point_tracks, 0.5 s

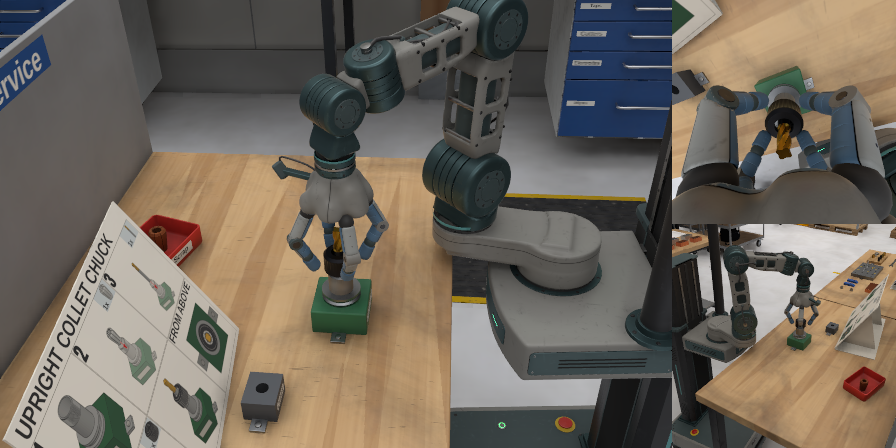R 5 50 1149, 4 81 58, 96 -20 22, 61, tips 0 -40 157, 40 0 157, 0 40 157, -40 0 157. Base. Camera 834, -5 -81 -58
0: (335.3, 190.6, 1.079)
1: (313.3, 260.1, 1.140)
2: (362.7, 249.3, 1.158)
3: (0.000, -0.040, 0.157)
4: (0.040, 0.000, 0.157)
5: (0.000, 0.040, 0.157)
6: (-0.040, 0.000, 0.157)
base: (0.000, 0.000, 0.000)

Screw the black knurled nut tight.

0: (335.2, 190.4, 1.079)
1: (316.0, 259.9, 1.140)
2: (360.1, 249.0, 1.158)
3: (0.000, -0.036, 0.157)
4: (0.036, 0.000, 0.157)
5: (0.000, 0.036, 0.157)
6: (-0.036, 0.000, 0.157)
